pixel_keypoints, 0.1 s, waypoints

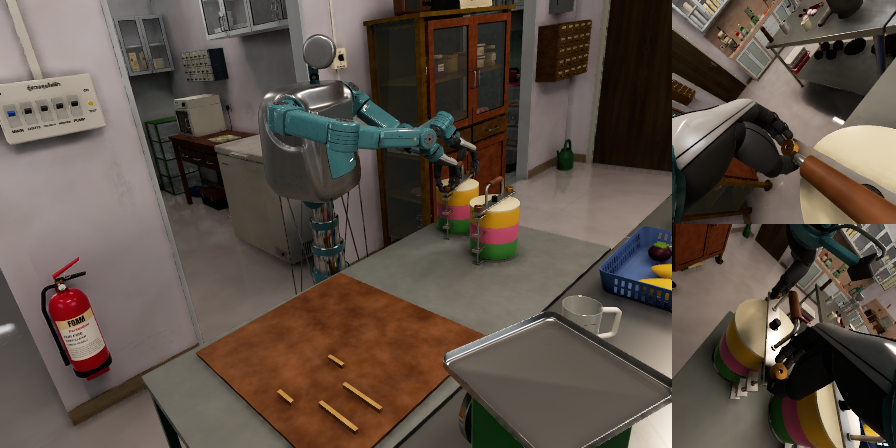R 389 -132 1540, 12 92 38, 89 -27 37, 27, tips 15 26 125, 23 68 126, 6 68 125. L 504 -207 1685, 11 92 38, -89 26 -37, 27, tips 15 -26 124, 24 -68 126, 7 -68 125. Base. Camera 714, -11 -92 -38

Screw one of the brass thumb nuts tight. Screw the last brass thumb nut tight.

R608393501604445502613442499t500504499i500495499m500497500 L629372500625420501632417498t500498500i500505500m500504500 B500499500
